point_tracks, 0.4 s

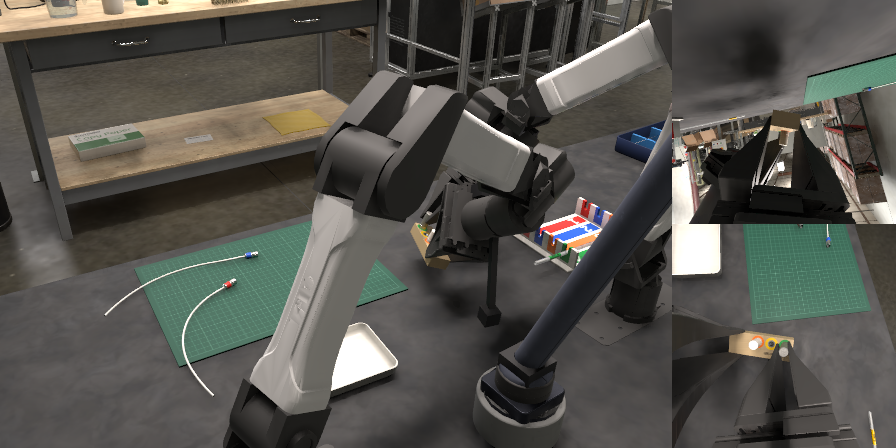R 147 -13 998, -62 75 25, -48 -60 64, 11. L 156 48 955, -38 12 92, -91 -21 -35, 31. Camera 581, -1 -86 -51
0: (479.8, 155.4, 0.969)
1: (434.1, 220.5, 0.989)
2: (422.8, 208.8, 1.008)
10: (486.9, 248.3, 0.845)
11: (424.2, 251.5, 0.946)
12: (453.4, 258.0, 0.964)

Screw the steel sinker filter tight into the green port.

0: (480.2, 155.3, 0.969)
1: (437.4, 223.8, 0.982)
2: (419.7, 205.0, 1.015)
10: (486.6, 248.1, 0.846)
11: (426.8, 252.1, 0.948)
12: (450.3, 257.3, 0.963)
